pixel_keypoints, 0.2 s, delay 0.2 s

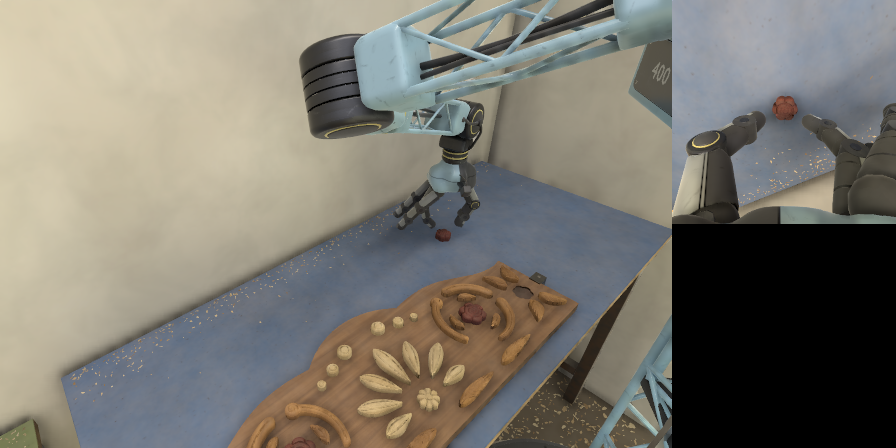R 291 -11 1068, 3 83 56, -100 6 -3, 49, tips 0 -37 176, 30 124 157, 0 35 178, -30 123 159. Base. Camera 661, -4 -82 -56

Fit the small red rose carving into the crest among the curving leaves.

R613436501622493502593497501t500500500i500500500m500500500r500502498 B500500500
